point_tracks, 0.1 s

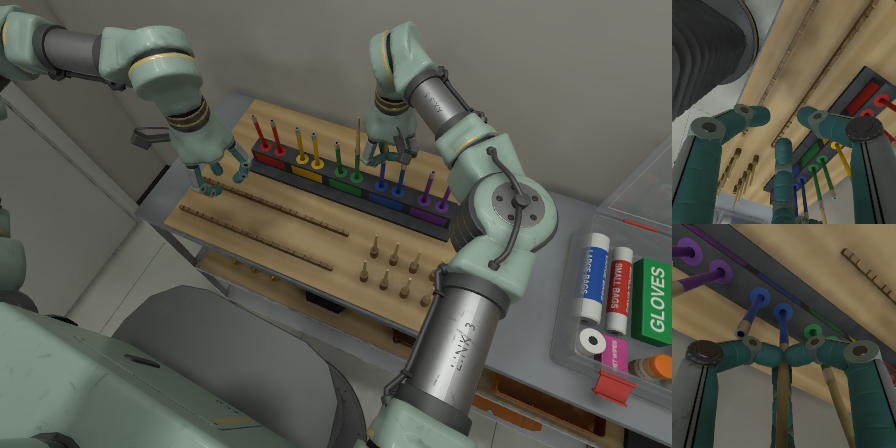R 98 -133 736, 3 45 89, -94 -28 17, 4, tips 0 -10 131, 8 5 131, -10 3 131. L -203 -83 655, 4 46 88, -58 -71 40, 30, tips 0 23 146, 20 -12 147, -20 -12 147. Base. Camera 1565, -4 -46 -89
0: (389.7, 114.6, 0.629)
1: (389.1, 158.4, 0.734)
2: (377.8, 155.4, 0.738)
3: (0.000, -0.010, 0.131)
4: (0.008, 0.005, 0.131)
5: (-0.010, 0.003, 0.131)
10: (197.2, 130.9, 0.549)
11: (215.9, 167.8, 0.665)
12: (228.6, 186.2, 0.645)
13: (0.000, 0.023, 0.146)
14: (0.020, -0.012, 0.147)
15: (-0.020, -0.012, 0.147)
base: (0.000, 0.000, 0.000)

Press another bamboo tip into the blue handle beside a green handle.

0: (390.2, 111.4, 0.623)
1: (388.7, 156.0, 0.729)
2: (379.0, 153.5, 0.732)
3: (0.000, -0.006, 0.130)
4: (0.003, 0.002, 0.128)
5: (-0.003, 0.001, 0.127)
10: (197.6, 130.5, 0.549)
11: (216.1, 167.5, 0.665)
12: (228.9, 185.9, 0.646)
15: (-0.020, -0.011, 0.147)
